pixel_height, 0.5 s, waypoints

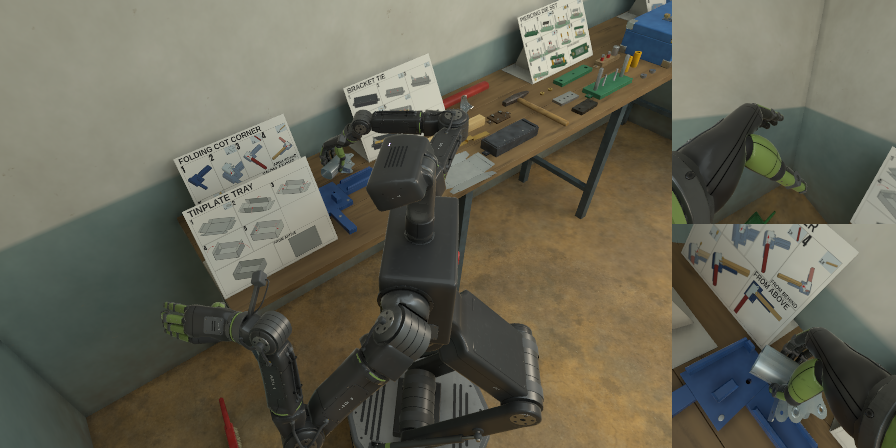R -112 1059 1368, -11 99 -13, -85 -3 53, 43, tips 15 17 124, 21 75 125, 4 75 125, -12 74 122, -28 73 109. L -385 824 605, -51 55 66, 85 43 30, 96, tips 15 12 123, 21 -106 124, 4 -106 125, -13 -107 122, -28 -104 102. Base. Camera 1172, -7 70 71, 100 9 0

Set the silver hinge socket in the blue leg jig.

R330170113500457500485t498535490i500481496m500490497r501495499l501498500 B500500500
